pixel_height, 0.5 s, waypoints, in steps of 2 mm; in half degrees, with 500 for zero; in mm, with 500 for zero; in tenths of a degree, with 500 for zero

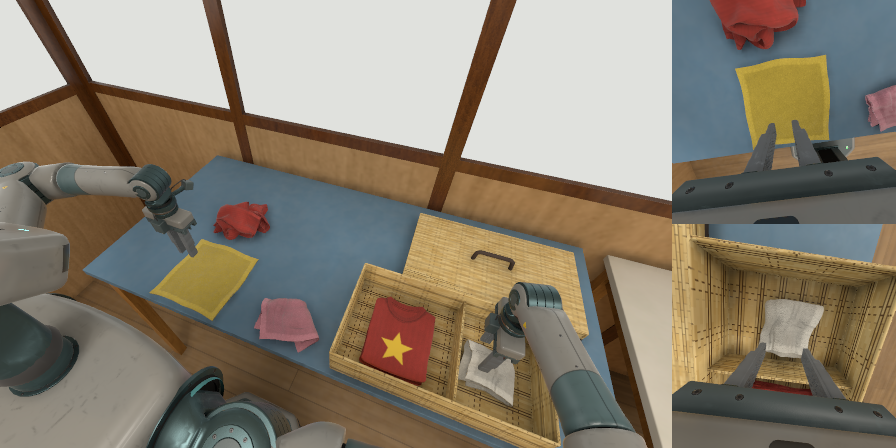R 385 781 297, 0 100 1, -37 1 -93, 66. L -446 725 581, 0 100 0, 93 0 -38, 30. Base. Camera 1658, 1 72 69, 100 -1 0

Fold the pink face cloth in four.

R482337471500500500500 L187249466500500500500 B500500500
